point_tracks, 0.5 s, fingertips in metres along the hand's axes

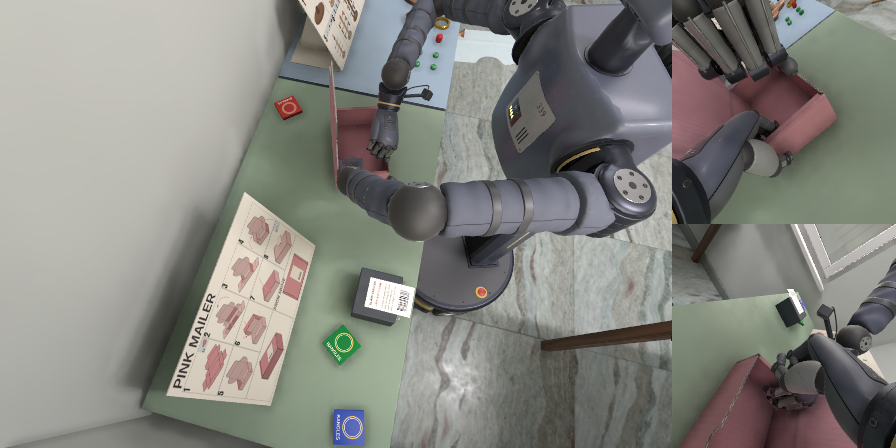R 117 -188 1012, -30 50 81, 10 86 -50, 0, tips 35 64 102, 20 42 63, 5 41 64, -10 38 58, -22 37 55. L 57 -123 1077, -1 38 92, -6 92 -38, 4, tips 15 -41 123, 21 -61 125, 5 -60 124, -12 -58 121, -28 -60 110. Base. Camera 973, 1 -39 -92
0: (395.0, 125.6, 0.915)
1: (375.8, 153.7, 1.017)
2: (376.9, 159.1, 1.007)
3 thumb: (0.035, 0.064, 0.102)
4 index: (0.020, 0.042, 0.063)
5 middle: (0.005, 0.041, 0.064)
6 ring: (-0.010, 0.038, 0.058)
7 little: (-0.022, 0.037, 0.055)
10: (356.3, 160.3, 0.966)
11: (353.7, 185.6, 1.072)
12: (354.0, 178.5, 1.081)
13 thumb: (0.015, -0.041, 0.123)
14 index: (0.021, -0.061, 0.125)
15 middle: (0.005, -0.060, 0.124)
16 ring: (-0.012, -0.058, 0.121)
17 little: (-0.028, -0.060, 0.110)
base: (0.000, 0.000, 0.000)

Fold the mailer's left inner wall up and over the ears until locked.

0: (398.4, 98.3, 0.910)
1: (380.7, 128.4, 1.016)
2: (380.9, 133.6, 1.006)
3 thumb: (0.035, 0.065, 0.102)
10: (356.5, 177.9, 0.947)
11: (353.9, 201.2, 1.054)
12: (354.2, 195.1, 1.062)
13 thumb: (0.016, -0.053, 0.119)
14 index: (0.021, -0.051, 0.122)
15 middle: (0.005, -0.053, 0.121)
16 ring: (-0.012, -0.056, 0.120)
17 little: (-0.028, -0.059, 0.110)
